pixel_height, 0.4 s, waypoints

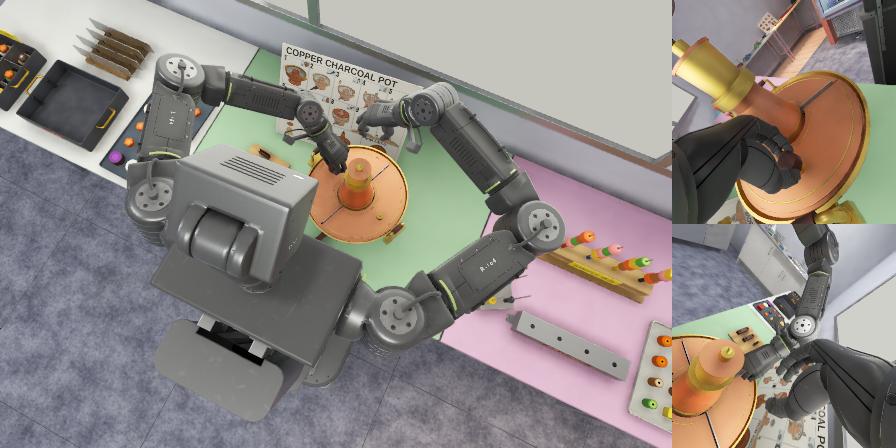R 89 851 450, -2 100 4, -93 -3 35, 30, tips 13 18 105, 20 61 105, 6 60 105, -9 34 55, -18 33 50. L -11 1039 450, 1 100 0, -73 0 69, 19, tips 14 -24 104, 20 -55 105, 5 -55 105, -8 -34 53, -18 -33 48. Base. Camera 1228, 0 96 26, 100 0 0

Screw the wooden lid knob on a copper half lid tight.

R373133377500500500501t500499500i500500500m500500501r500500501l500500500 L332165189500504500485t499489497i499506499m500507498r500500497l500500497 B500500500
